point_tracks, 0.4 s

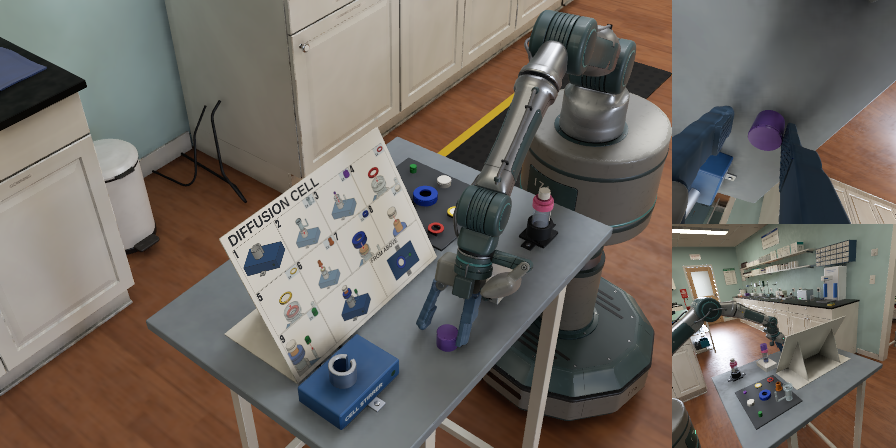R 224 205 1485, -11 92 38, 87 28 -40, 60. Base. Camera 1146, -5 -77 -64
0: (469.6, 276.9, 1.439)
1: (437.5, 328.4, 1.502)
2: (478.8, 343.1, 1.469)
base: (0.000, 0.000, 0.000)

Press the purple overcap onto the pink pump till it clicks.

0: (469.7, 277.0, 1.440)
1: (447.3, 332.1, 1.494)
2: (468.7, 339.8, 1.477)
